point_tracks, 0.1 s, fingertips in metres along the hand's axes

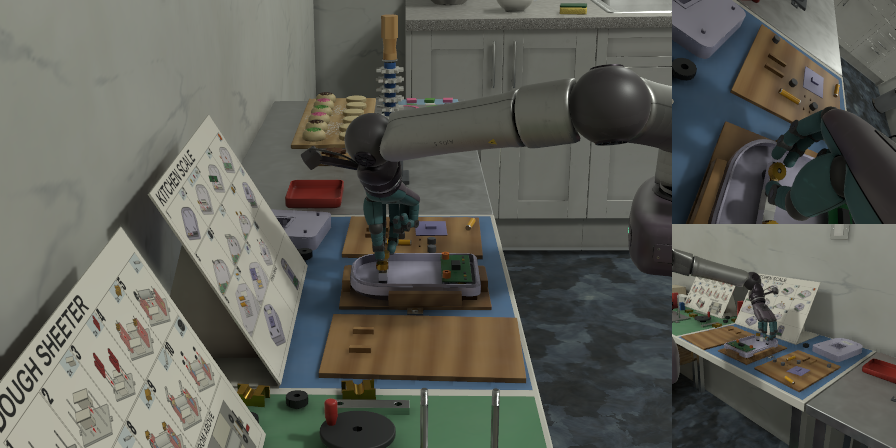R 75 40 1666, 3 95 31, 29 -30 91, 22, tips 15 28 124, 24 66 125, 6 65 125, -10 40 66, -21 39 60. Base. Camera 641, -2 -94 -33
0: (381.0, 175.9, 1.629)
1: (378.8, 252.7, 1.647)
2: (385.4, 244.1, 1.685)
3 thumb: (0.015, 0.028, 0.124)
4 index: (0.024, 0.066, 0.125)
5 middle: (0.006, 0.065, 0.125)
6 ring: (-0.010, 0.040, 0.066)
7 little: (-0.021, 0.039, 0.060)
base: (0.000, 0.000, 0.000)

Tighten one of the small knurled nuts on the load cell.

0: (381.2, 173.9, 1.629)
1: (386.4, 250.4, 1.648)
2: (377.7, 242.1, 1.686)
6 ring: (-0.010, 0.040, 0.065)
7 little: (-0.021, 0.039, 0.059)
